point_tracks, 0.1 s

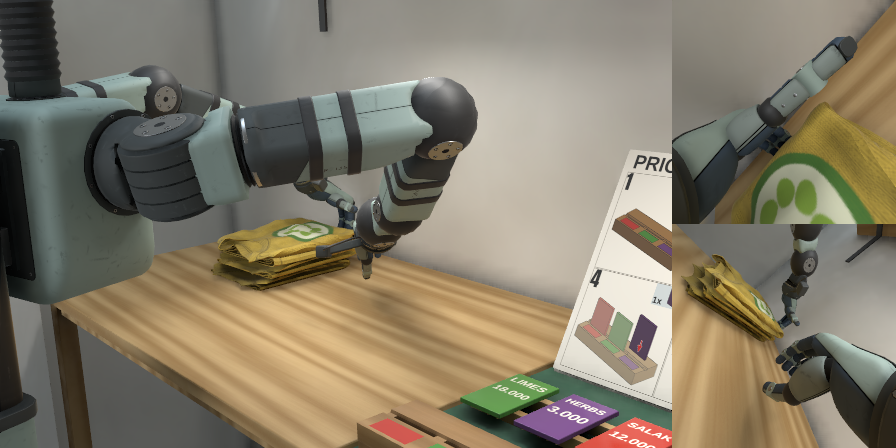R 47 64 1469, 2 74 67, -7 -67 74, 28, tips 13 19 104, 18 60 105, 3 60 105, -10 60 102. L 5 26 1709, 2 98 21, -79 14 -60, 33, tips 103 -4 28, 18 -50 106, 4 -50 105, -10 -51 102. Base. Camera 465, -5 -97 -23
0: (364.3, 206.5, 1.389)
1: (365.7, 273.1, 1.451)
2: (362.8, 252.2, 1.487)
3: (0.013, 0.019, 0.104)
4: (0.018, 0.060, 0.105)
5: (0.003, 0.060, 0.105)
6: (-0.010, 0.060, 0.102)
10: (336.8, 173.6, 1.684)
11: (326.7, 238.8, 1.693)
12: (348.7, 234.6, 1.725)
13: (0.103, -0.004, 0.028)
14: (0.018, -0.050, 0.106)
15: (0.004, -0.050, 0.105)
16: (-0.010, -0.051, 0.102)
base: (0.000, 0.000, 0.000)

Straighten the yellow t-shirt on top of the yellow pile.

0: (364.2, 206.5, 1.389)
1: (365.7, 273.0, 1.451)
2: (362.8, 252.3, 1.487)
3: (0.012, 0.018, 0.104)
4: (0.018, 0.061, 0.104)
5: (0.003, 0.059, 0.105)
6: (-0.010, 0.061, 0.102)
10: (335.8, 174.6, 1.683)
11: (325.8, 239.8, 1.692)
12: (347.8, 235.6, 1.723)
13: (0.103, -0.003, 0.028)
16: (-0.011, -0.051, 0.102)
